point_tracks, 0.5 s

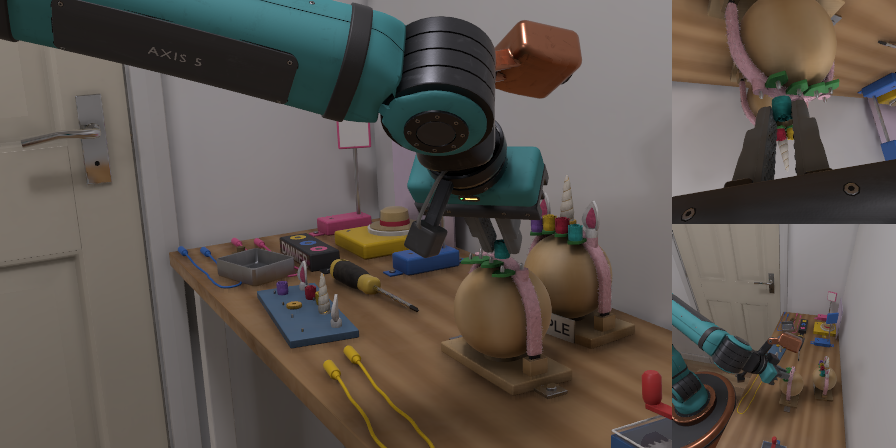R 160 14 800, 36 53 77, -89 -4 45, 14. Base. Camera 352, -6 -97 -23
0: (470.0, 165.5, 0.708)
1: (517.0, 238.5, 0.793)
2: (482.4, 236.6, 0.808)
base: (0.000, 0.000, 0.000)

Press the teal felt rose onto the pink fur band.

0: (470.3, 178.3, 0.711)
1: (509.8, 249.3, 0.798)
2: (489.7, 248.1, 0.807)
